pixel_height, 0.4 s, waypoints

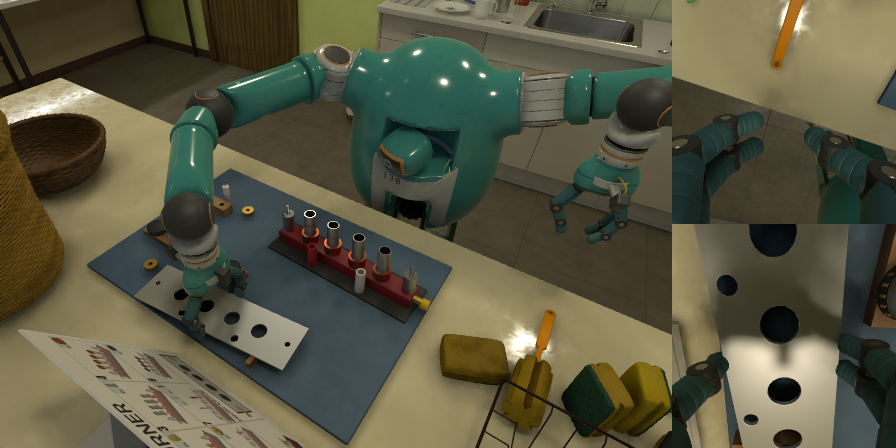R -201 643 468, 2 100 3, 45 -4 89, 84, tips 0 -52 146, 12 49 147, -12 49 147. L 438 493 541, 0 100 0, -96 0 28, 32, tips 0 25 145, 12 -24 147, -12 -24 147. Base. Camera 683, 2 67 74, 100 -2 0

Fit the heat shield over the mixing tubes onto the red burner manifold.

R217306047500500500485t500539492i500467495m500469495 L577228190500500500501t500500500i500500500m500500500 B500500500
